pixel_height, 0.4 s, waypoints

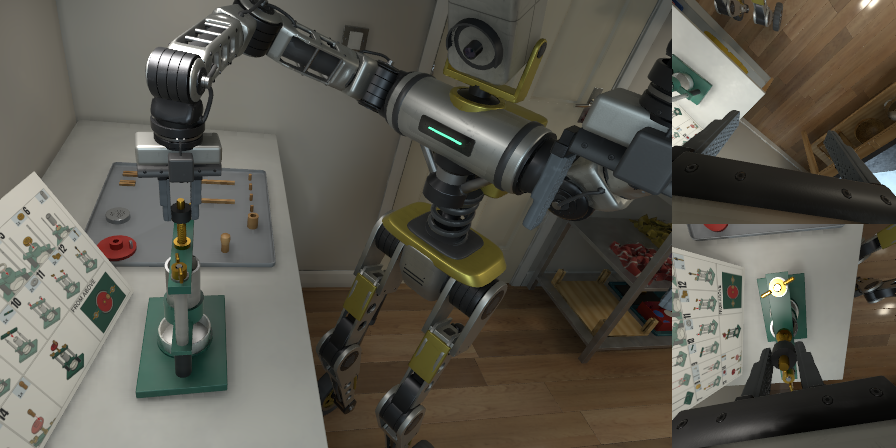R -169 424 579, 0 100 0, 94 0 33, 29. L 262 204 303, 0 100 0, 68 0 -73, 110. Base. Camera 739, 10 57 81, 99 -17 0

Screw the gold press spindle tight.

R180210315500522500471 L598250535 B499500500
